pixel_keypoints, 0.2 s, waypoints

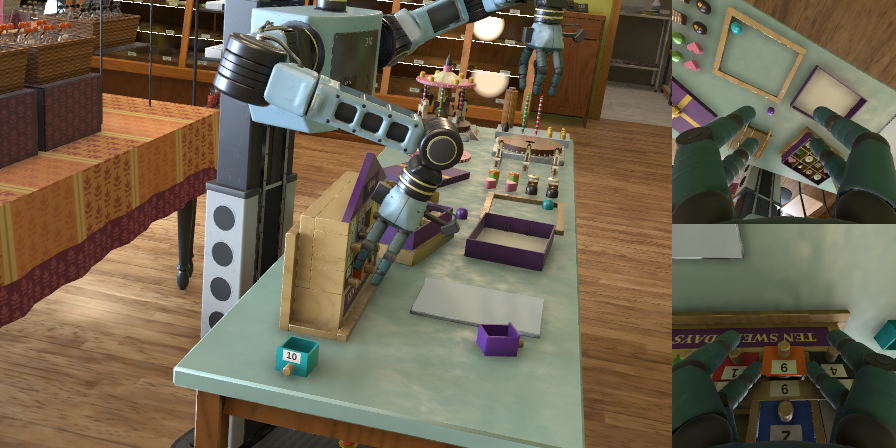R 61 61 1362, -43 83 36, -25 27 -93, 83, tips 19 -50 131, 19 49 131, -19 30 131, -19 -30 131. L 435 -297 1835, -8 95 32, 19 33 -93, 54, tips 19 36 131, 19 -35 131, -19 -35 131, -19 36 131. Base. Camera 582, 9 -94 -32

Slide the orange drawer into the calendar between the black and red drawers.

R571464499543540502529574499t500500500i500501500m500508501r500492501 L708210500705298502693289498i500500500m500499500r500500500 B500500500
